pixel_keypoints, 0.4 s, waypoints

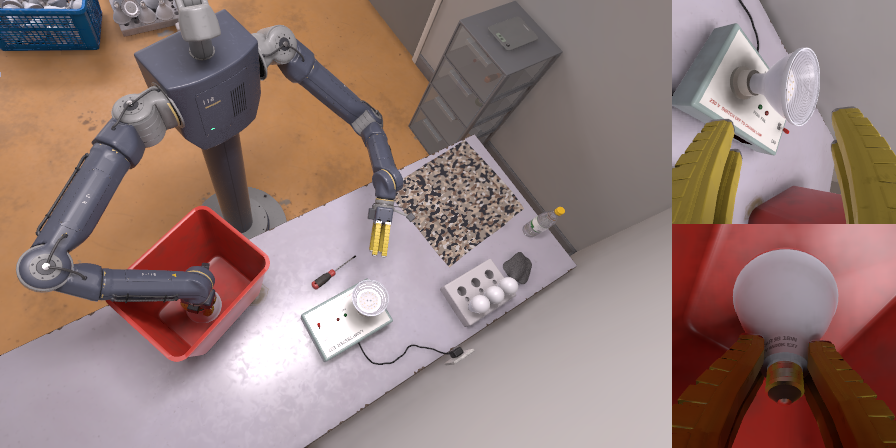R -447 274 1311, -25 44 86, 95 28 13, 30. L 137 96 1317, -13 99 8, 1 8 -100, 76. Camera 1473, 13 -38 -91

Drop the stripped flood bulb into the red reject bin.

R362608504354619503376627505 L545488500542545504539538497
